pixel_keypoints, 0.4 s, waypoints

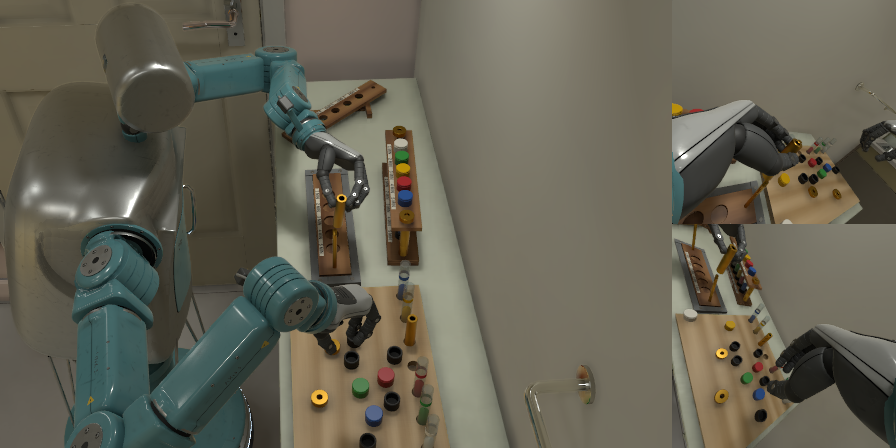R 9 165 1045, -1 70 72, 80 -42 42, 24, tips 15 27 124, 21 66 126, 4 67 126. L 9 -40 1261, -4 91 -42, -100 -6 -4, 12, tips 15 -33 124, 21 -60 125, 4 -61 125. Base. Camera 1066, 0 -70 -72

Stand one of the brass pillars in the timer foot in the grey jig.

R507590500493682500518659500t500500500i500500500m500500500 L501386521493461506504462504t502481493i499512496m500507497 B500500500
